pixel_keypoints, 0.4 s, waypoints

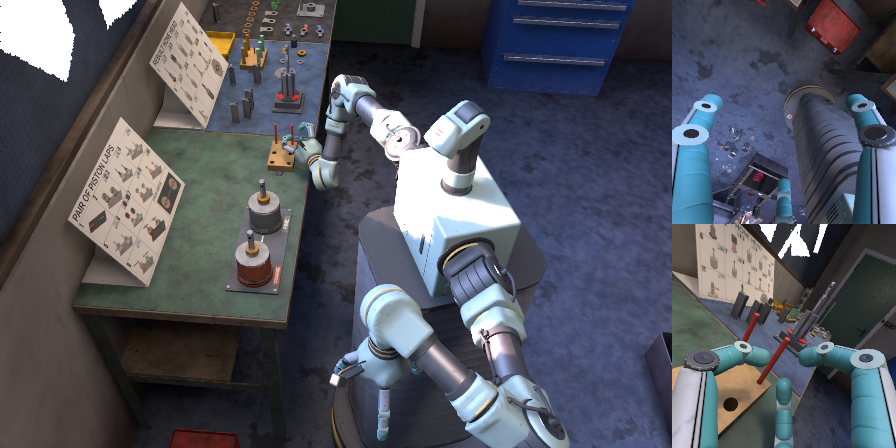R -134 -305 2052, -43 -66 61, 90 -31 30, 35, tips 0 -25 133, 22 13 133, -22 12 133. L 79 298 1096, -2 68 73, -87 -37 32, 142, tips 0 82 147, 71 -41 147, -71 -41 147. Base. Camera 1390, 2 -68 -73

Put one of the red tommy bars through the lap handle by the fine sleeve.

R470387509449359508463353508t500500500i500500500m500500500 L547693500 B500500500
